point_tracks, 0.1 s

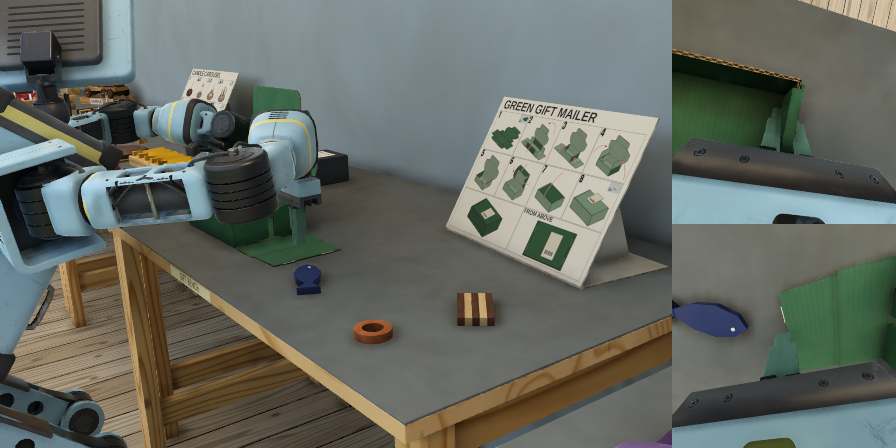R -70 26 1460, 6 96 29, -53 -22 82, 0. L -311 -28 1789, -31 95 5, -53 -21 82, 9. Base. Camera 473, -6 -96 -28
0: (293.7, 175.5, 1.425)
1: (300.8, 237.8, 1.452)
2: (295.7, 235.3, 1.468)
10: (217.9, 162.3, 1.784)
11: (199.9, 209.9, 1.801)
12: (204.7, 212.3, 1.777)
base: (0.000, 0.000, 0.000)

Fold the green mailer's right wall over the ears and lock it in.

0: (300.2, 184.8, 1.418)
1: (307.2, 247.3, 1.444)
2: (301.9, 244.7, 1.461)
10: (221.4, 169.2, 1.794)
11: (199.0, 214.9, 1.804)
12: (203.3, 217.3, 1.783)
